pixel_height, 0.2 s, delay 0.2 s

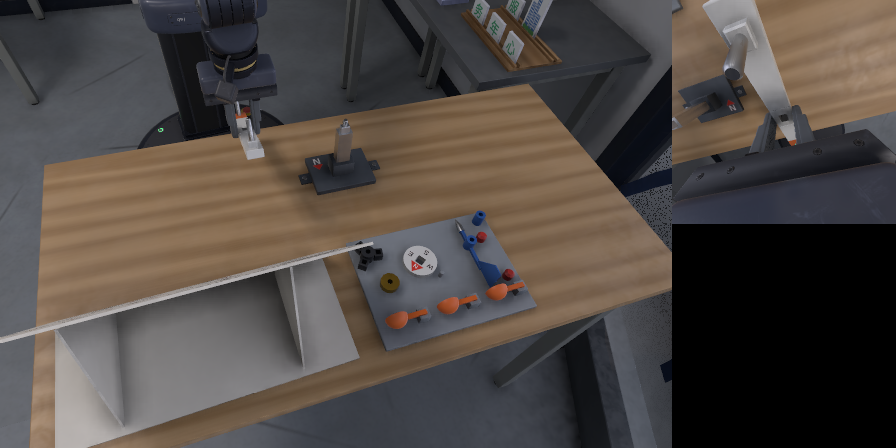R -119 537 566, 2 100 -2, -95 1 -30, 26. Base. Camera 665, 6 82 57, 100 -7 0

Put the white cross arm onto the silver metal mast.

R264121140505535491475
